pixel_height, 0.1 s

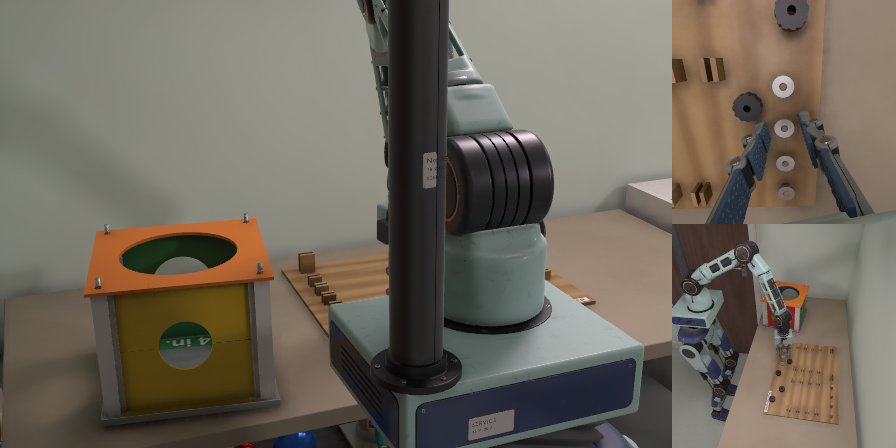R 104 659 1423, -2 100 0, 53 0 -85, 38. Base. Camera 696, -1 33 94, 100 2 0

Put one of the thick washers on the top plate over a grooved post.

R404305037500500500462 B500500500
